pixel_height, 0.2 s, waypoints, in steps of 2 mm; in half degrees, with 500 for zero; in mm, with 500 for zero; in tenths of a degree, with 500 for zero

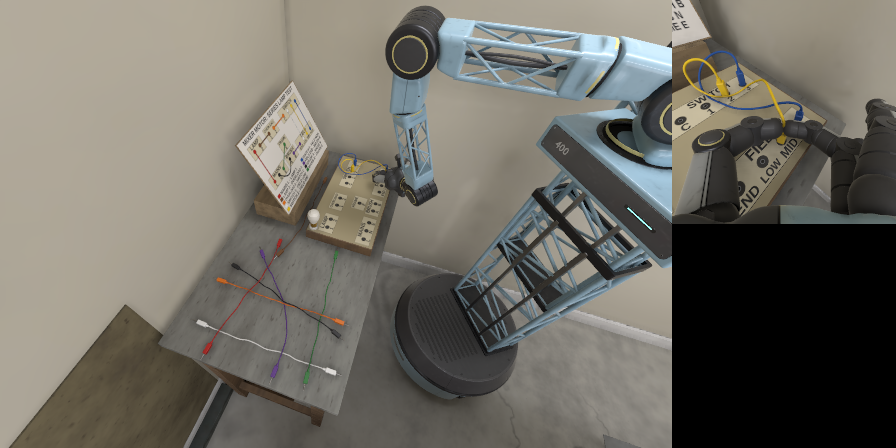R 254 849 944, -27 47 84, 94 -5 33, 0, tips 0 -13 157, 30 111 168, 0 9 158, -30 111 168. Base. Camera 1732, 5 79 61, 100 -6 0

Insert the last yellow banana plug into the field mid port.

R383172437500500499500t500505497i500500500m500491496r500499500
